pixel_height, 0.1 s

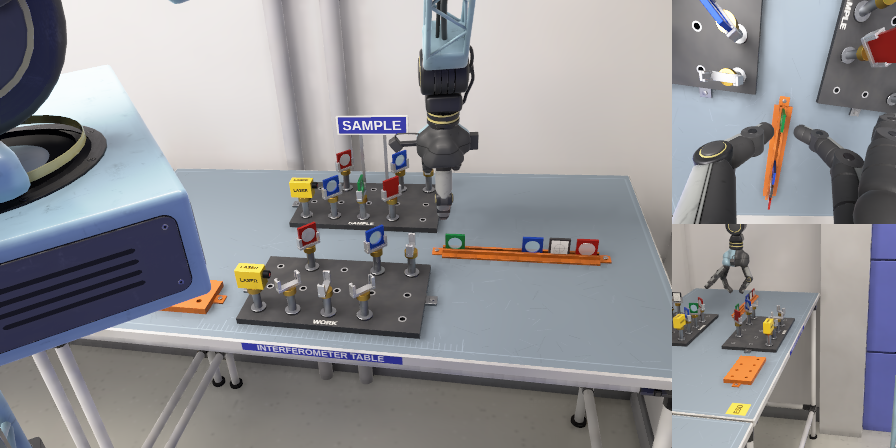R 158 608 1056, 0 100 7, 13 -7 99, 26, tips 0 -26 175, 30 122 160, 0 24 178, -30 124 157. Base. Camera 737, -5 52 85, 100 10 0

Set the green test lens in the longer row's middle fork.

R452212101500509500501t500500500i500504496m500499500r500499501 B500500500
